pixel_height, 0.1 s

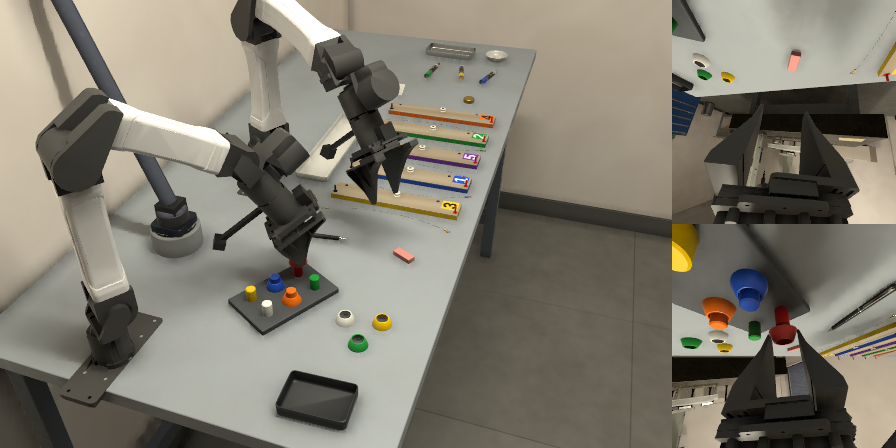R -92 753 954, 52 84 15, -27 0 96, 33. L 69 677 1041, 40 79 -47, 77 -1 64, 52. Camera 809, -2 58 81, 100 3 0

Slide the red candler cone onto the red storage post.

R296256054500500500496 L382192132
